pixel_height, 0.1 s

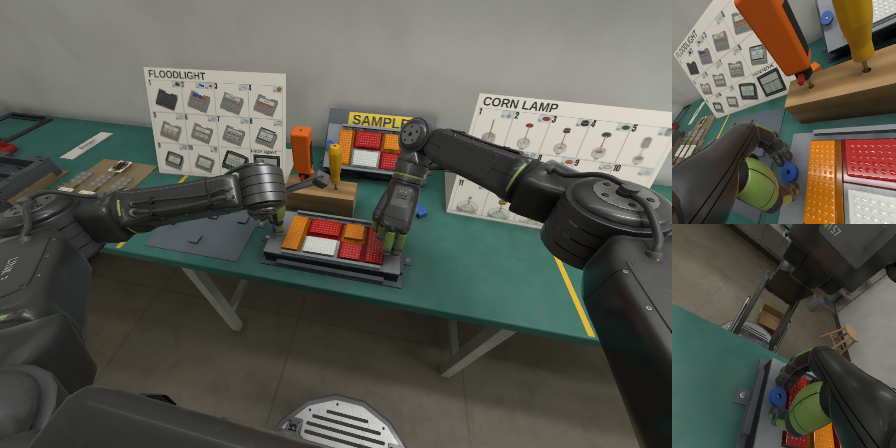R 132 454 351, 0 100 0, -41 0 -91, 28, tips 15 25 125, 23 68 125, 6 69 126, -9 40 66, -21 39 60. L -139 453 404, 0 100 0, 40 0 -92, 28, tips 15 -26 125, 24 -69 125, 7 -68 125, -10 -41 66, -21 -39 60. Base. Head 12 48. Camera 512, 0 75 67, 100 0 0

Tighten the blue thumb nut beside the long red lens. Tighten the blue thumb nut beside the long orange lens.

R394242058500500500489t500507500i500496500m500495500r500500500l500500500 L276224058500500500490t500494500i500504500m500505500r500500499l501500499 B500500500
